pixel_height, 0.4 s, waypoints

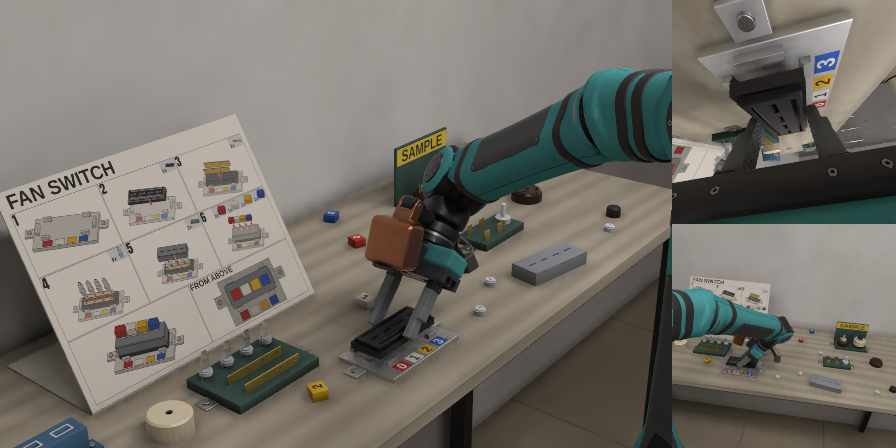R 62 677 1220, -44 74 -52, 76 0 -65, 49. Camera 715, -1 39 92, 100 3 0

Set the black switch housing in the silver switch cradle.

R393330027500501500490
